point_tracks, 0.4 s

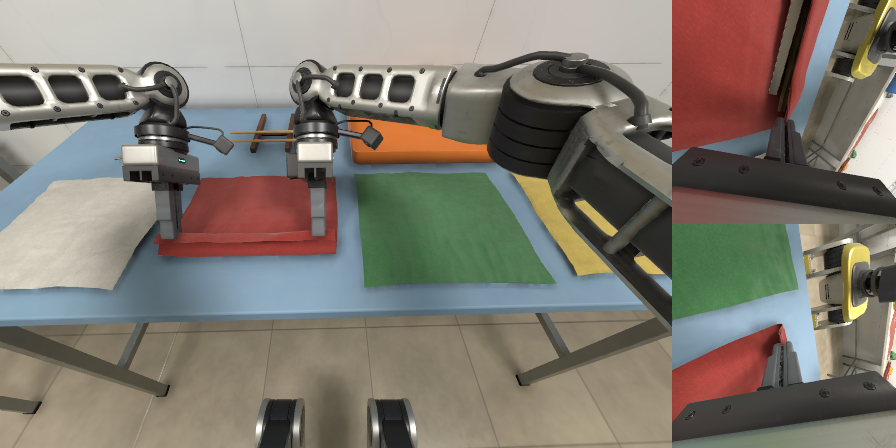R -27 6 405, 1 100 10, 1 10 -100, 2. L -256 11 402, 2 99 10, 2 10 -99, 2. Base. Head 0 49. Camera 345, 0 -66 -75
0: (316.0, 148.7, 0.394)
1: (317.9, 226.2, 0.416)
2: (317.2, 227.7, 0.394)
10: (164.0, 150.8, 0.390)
11: (166.0, 230.7, 0.391)
12: (174.7, 228.9, 0.413)
base: (0.000, 0.000, 0.000)
head: (0.000, 0.849)

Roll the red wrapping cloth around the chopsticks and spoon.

0: (315.9, 145.7, 0.400)
1: (317.9, 222.1, 0.423)
2: (317.1, 223.5, 0.401)
10: (167.1, 147.7, 0.397)
11: (168.3, 226.2, 0.397)
12: (177.1, 224.7, 0.420)
head: (-0.001, 0.850)
